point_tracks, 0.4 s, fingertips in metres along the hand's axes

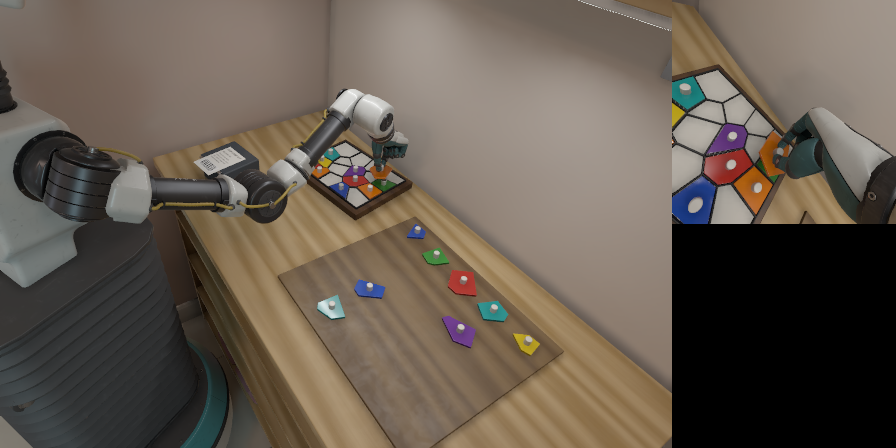R 123 -160 1195, -5 74 68, 57 -54 63, 3, tips 15 33 125, 16 57 126, 7 43 69, -10 41 61, -22 40 55. Base. Camera 772, 4 -73 -68
0: (386.7, 123.6, 1.114)
1: (378.9, 165.2, 1.188)
2: (383.1, 161.3, 1.202)
3 thumb: (0.015, 0.033, 0.125)
4 index: (0.016, 0.057, 0.126)
5 middle: (0.007, 0.043, 0.069)
6 ring: (-0.010, 0.041, 0.061)
7 little: (-0.022, 0.040, 0.055)
base: (0.000, 0.000, 0.000)

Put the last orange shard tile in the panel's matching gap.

0: (367.7, 107.8, 1.180)
1: (361.6, 147.6, 1.256)
2: (365.9, 144.9, 1.267)
3 thumb: (0.016, 0.037, 0.123)
4 index: (0.017, 0.052, 0.125)
6 ring: (-0.010, 0.041, 0.060)
7 little: (-0.021, 0.040, 0.055)
